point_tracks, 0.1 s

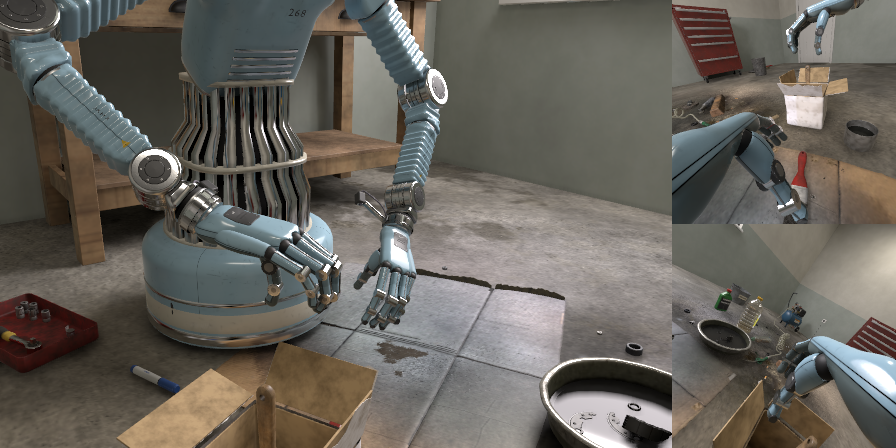R -53 98 775, 16 92 34, 94 -4 -34, 62, tips 16 49 128, 25 128 128, 6 128 127, -11 129 122, -28 131 107. L 57 149 1105, -53 80 28, -13 -40 91, 108, tips 16 -23 126, 25 -156 128, 6 -155 127, -11 -156 123, -28 -156 103. Camera 682, 1 -95 -31
0: (279.1, 213.2, 0.734)
1: (269.4, 294.3, 0.789)
2: (324.3, 294.5, 0.761)
3: (0.016, 0.049, 0.128)
4: (0.025, 0.128, 0.128)
5: (0.006, 0.128, 0.127)
6: (-0.011, 0.129, 0.122)
7: (-0.028, 0.131, 0.107)
10: (398.3, 250.9, 1.072)
11: (358.5, 283.0, 1.163)
12: (370.1, 317.1, 1.047)
13: (0.016, -0.023, 0.126)
14: (0.025, -0.156, 0.128)
15: (0.006, -0.155, 0.127)
16: (-0.011, -0.156, 0.123)
17: (-0.028, -0.156, 0.103)

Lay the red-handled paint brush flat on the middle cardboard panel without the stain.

0: (268.8, 222.3, 0.698)
1: (259.1, 305.6, 0.755)
2: (312.3, 311.8, 0.716)
5: (0.006, 0.128, 0.128)
7: (-0.028, 0.131, 0.106)
10: (389.0, 260.5, 1.060)
11: (358.0, 290.8, 1.164)
12: (364.4, 329.2, 1.050)
13: (0.016, -0.022, 0.126)
14: (0.025, -0.155, 0.128)
16: (-0.011, -0.155, 0.123)
